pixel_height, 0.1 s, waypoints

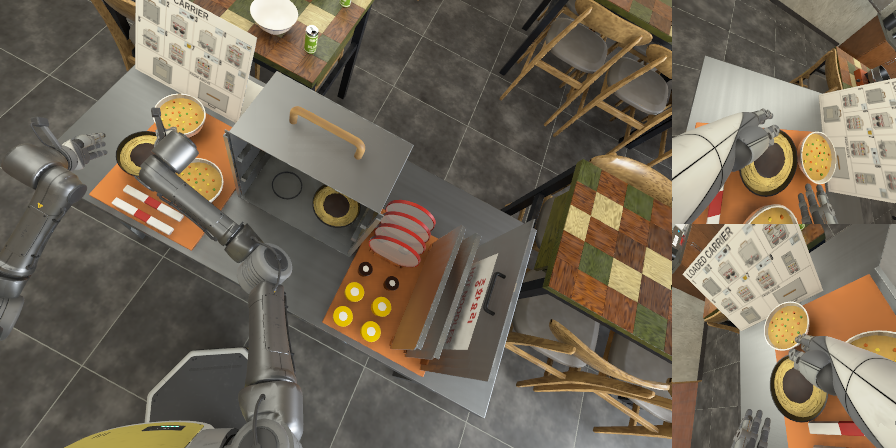R -393 874 534, -91 37 17, 39 68 62, 38, tips 30 104 101, 29 155 105, 5 162 115, -19 156 105. L -442 875 522, 75 36 55, 62 -68 -40, 39, tips 30 -104 101, 29 -155 105, 4 -166 110, -19 -157 105. Base. Camera 1077, 16 93 33, 99 -17 0

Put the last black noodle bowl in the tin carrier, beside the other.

R138134203501502499501t500500500i500499501m500503496r500500500 L117136202500499500499t500500500i500500500m501500501r500501501 B500500500
